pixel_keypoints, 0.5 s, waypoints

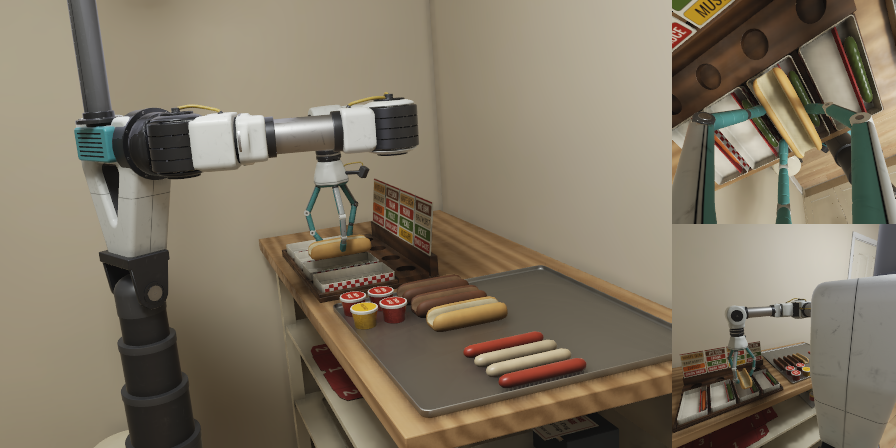R 4 44 1666, 10 96 24, -70 24 -68, 65, tips 0 -38 199, 37 21 200, -32 18 199. Base. Camera 504, -10 -97 -23

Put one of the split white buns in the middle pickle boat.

R495459505511524503488537506t500500500i496498499m501501500 B500500500
